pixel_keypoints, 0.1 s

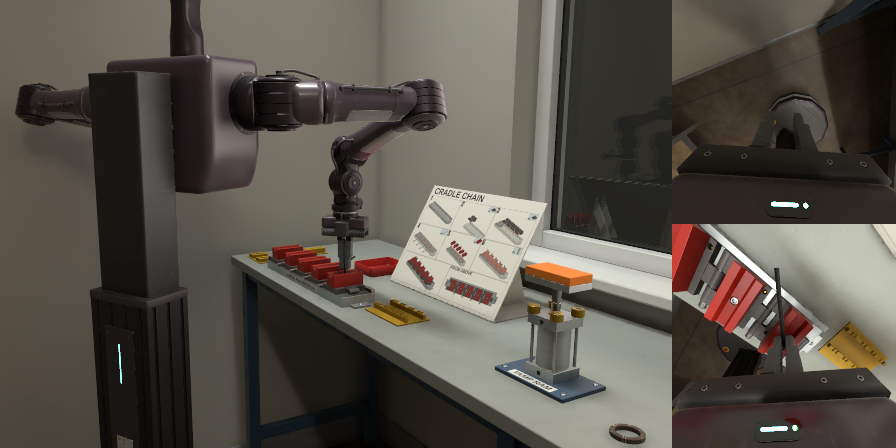R 23 100 1605, 0 99 17, 96 5 -29, 4. L -516 19 1796, -1 99 17, 100 -1 7, 26. Base. Camera 471, 0 -98 -17

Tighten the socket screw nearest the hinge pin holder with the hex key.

R508488500506557501511559498 L317446500 B500500500
